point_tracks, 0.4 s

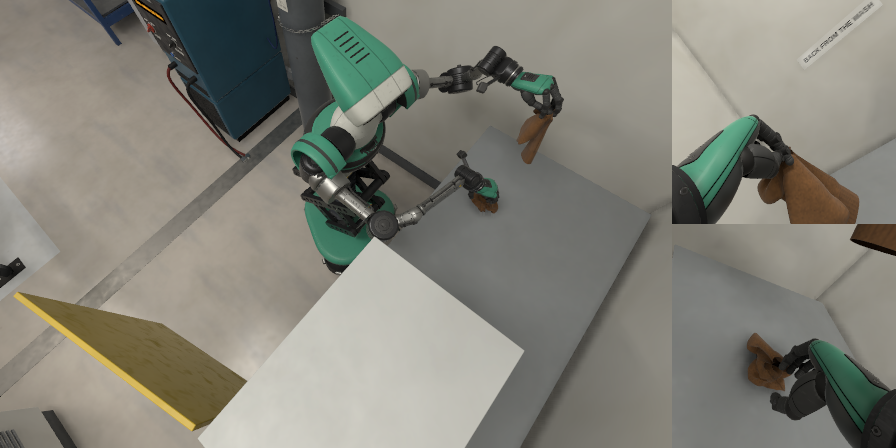R 546 -109 1240, 8 40 91, 99 -15 -2, 38, tips 15 23 124, 21 75 125, 4 76 125, -13 76 122, -27 79 109. L 612 -319 948, 57 70 44, -49 -14 86, 0, tips 11 -59 116, 20 -40 119, 3 -65 129, -12 -50 122, -27 -52 109. Base. Camera 1993, -5 -40 -91
0: (488.6, 178.1, 1.130)
1: (470.0, 195.7, 1.240)
2: (485.1, 193.4, 1.239)
3: (0.015, 0.023, 0.124)
4: (0.021, 0.075, 0.125)
5: (0.004, 0.076, 0.125)
6: (-0.013, 0.076, 0.122)
7: (-0.027, 0.079, 0.109)
10: (531.5, 77.2, 0.896)
11: (540.3, 114.4, 0.957)
12: (547.5, 113.4, 0.939)
13: (0.011, -0.059, 0.116)
14: (0.020, -0.040, 0.119)
15: (0.003, -0.065, 0.129)
16: (-0.012, -0.050, 0.122)
17: (-0.027, -0.052, 0.109)
base: (0.000, 0.000, 0.000)

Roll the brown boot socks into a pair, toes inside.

0: (490.0, 186.9, 1.149)
1: (471.8, 204.5, 1.258)
2: (485.6, 200.1, 1.261)
3: (0.015, 0.020, 0.125)
4: (0.021, 0.074, 0.125)
5: (0.004, 0.074, 0.126)
6: (-0.013, 0.075, 0.122)
7: (-0.027, 0.076, 0.109)
10: (531.5, 77.2, 0.896)
11: (540.3, 114.4, 0.957)
12: (547.4, 113.4, 0.939)
13: (0.020, -0.079, 0.102)
14: (0.019, -0.032, 0.114)
15: (0.005, -0.043, 0.118)
16: (-0.012, -0.049, 0.122)
